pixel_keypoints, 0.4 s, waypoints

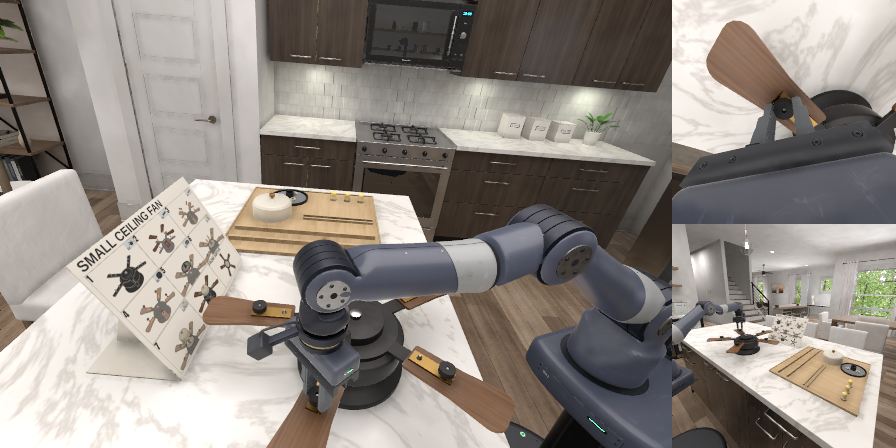R -29 259 509, -7 88 47, -66 -40 64, 26. Base. Camera 614, 7 -88 -47

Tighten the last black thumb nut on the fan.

R484668500478768497484736504 B500500500
